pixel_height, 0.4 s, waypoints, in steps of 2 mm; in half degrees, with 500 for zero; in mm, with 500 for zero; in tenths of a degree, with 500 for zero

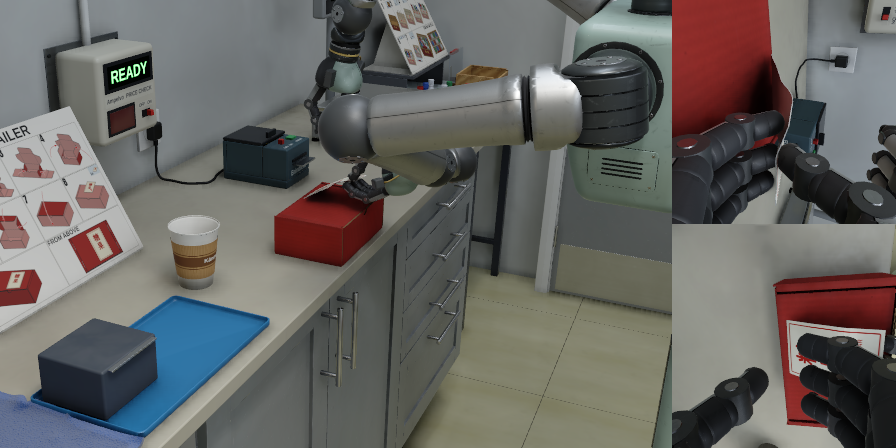R -4 486 1706, -17 98 7, 90 18 -39, 20, tips 0 -20 145, 23 18 146, 0 18 146, -23 18 146. L 51 567 1643, -75 34 57, -25 -94 23, 0, tips 0 4 143, 23 -9 146, 0 -9 144, -23 -13 147. Base. Camera 1598, 1 37 93, 100 -2 0

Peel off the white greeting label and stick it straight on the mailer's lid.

R328128556500500500499t500501500i500499500m500499500r500500500 L354179514500500500500t500490495i500500500m500513494r500500500 B500500500
